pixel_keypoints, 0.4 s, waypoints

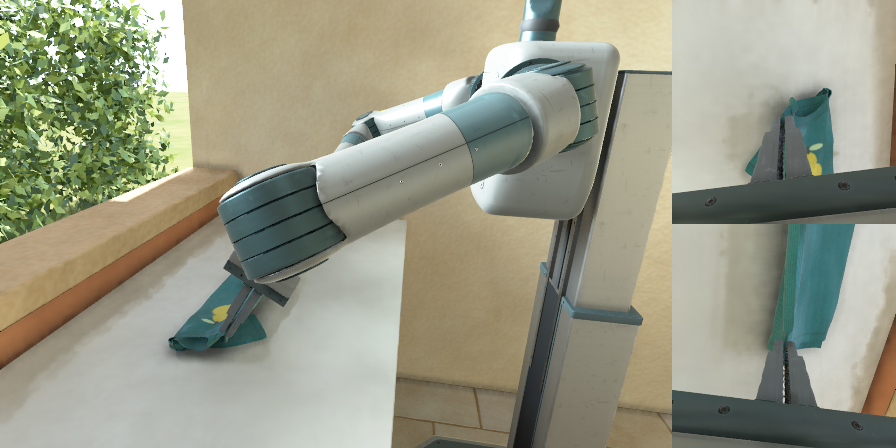R -141 82 1234, -52 78 35, -84 -55 -3, 4. L -206 200 874, -52 78 35, -84 -55 -3, 4. Base. Camera 1339, 3 -95 -32

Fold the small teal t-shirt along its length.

R475500502457556502448546502 L429597504396658503404666503 B500500500
